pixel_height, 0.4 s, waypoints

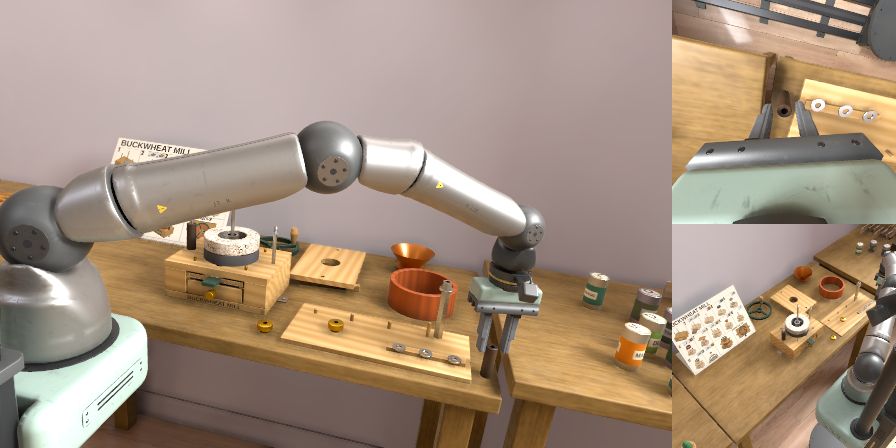R 330 433 758, 0 100 0, -100 0 -7, 33. Base. Camera 499, 3 30 95, 99 -10 0

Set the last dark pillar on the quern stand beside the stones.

R490350052500500500500 B500500500
